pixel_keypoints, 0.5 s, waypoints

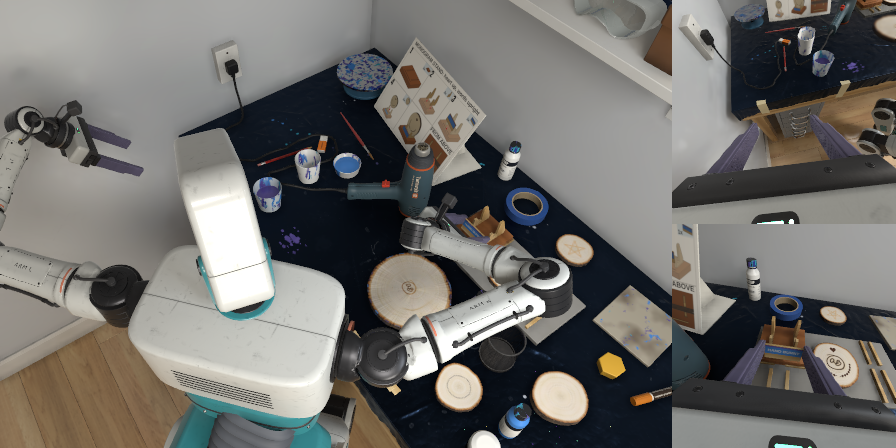R 339 15 1361, 66 -2 75, 57 66 -48, 69. L -515 -168 1377, 58 18 80, 48 71 -51, 96. Base. Camera 1197, 0 -59 -81

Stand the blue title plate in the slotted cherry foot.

R613512515627494511648525515 L251377500302421500289377500 B500500500
